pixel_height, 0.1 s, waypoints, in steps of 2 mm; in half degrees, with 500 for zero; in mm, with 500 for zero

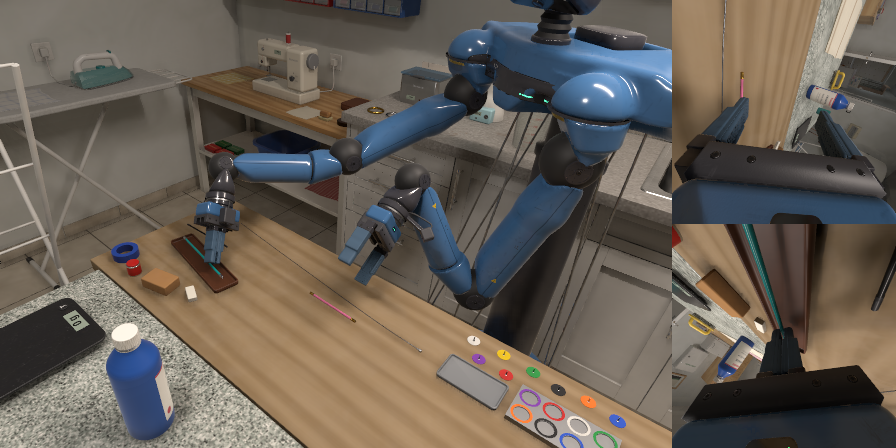R -262 634 829, -4 69 -73, 62 59 52, 4. L 59 553 704, -53 57 -63, -36 -82 -43, 94. Camera 1517, 2 54 84, 100 -4 0

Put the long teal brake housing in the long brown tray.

R211261437500500500496 L354267482501500500500
